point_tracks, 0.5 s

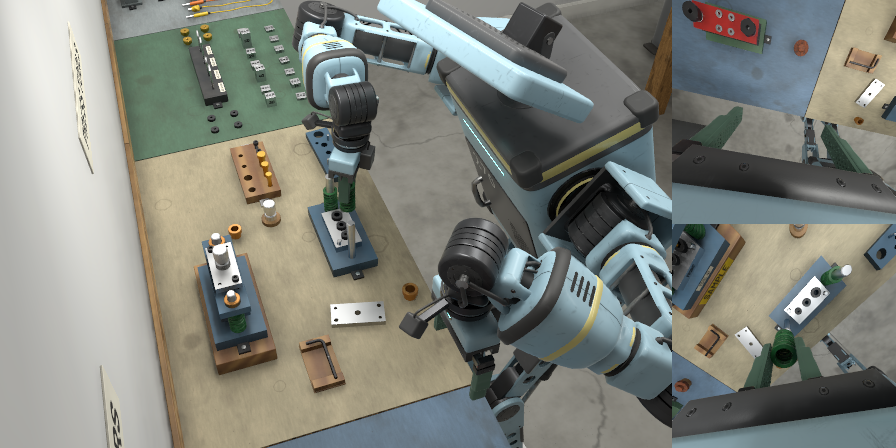R 21 -66 1398, -4 68 73, 29 -69 66, 30. L 171 183 1005, 4 69 72, -30 -68 67, 110. Base. Camera 2060, -4 -69 -72
0: (349.1, 141.5, 1.310)
1: (342.2, 197.5, 1.381)
2: (349.7, 180.2, 1.414)
10: (465.8, 301.4, 0.919)
11: (439.3, 318.5, 1.049)
12: (478.4, 393.4, 0.962)
base: (0.000, 0.000, 0.000)

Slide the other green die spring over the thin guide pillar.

0: (352.3, 143.7, 1.316)
1: (347.4, 193.8, 1.398)
2: (350.3, 187.0, 1.411)
10: (465.3, 301.5, 0.919)
11: (439.0, 318.6, 1.049)
12: (478.0, 393.4, 0.962)
